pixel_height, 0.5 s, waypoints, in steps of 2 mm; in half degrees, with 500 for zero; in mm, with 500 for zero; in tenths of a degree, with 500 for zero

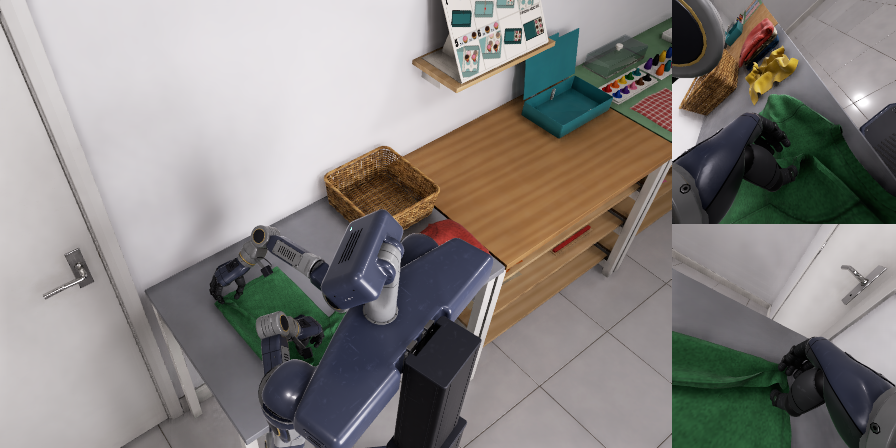R -332 1555 1159, -12 99 -12, -91 -15 -38, 31, tips 15 24 124, 21 69 125, 4 70 125, -12 70 122, -28 72 109. L -81 1550 978, -4 100 1, -72 -2 -70, 30, tips 15 -24 124, 21 -69 126, 4 -69 125, -12 -69 121, -27 -72 109. Base. Camera 2389, 0 73 69, 100 0 0

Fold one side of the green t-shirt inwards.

R226298416512496481501t500500500i500500500m500500500r500500500l500499500 L303351417510504484501t500500500i500500500m500500500r500500500l500500500 B500500500
